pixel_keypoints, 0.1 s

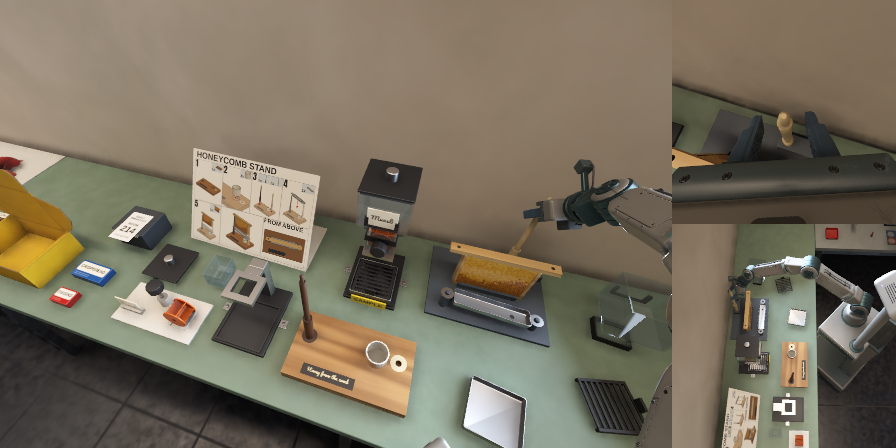R 516 -27 804, -3 6 100, 100 -6 4, 46. Base. Head 60 47. Camera 1617, 0 -68 -73

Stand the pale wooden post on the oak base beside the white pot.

R735475505687484505712482505 B500500500 E500500
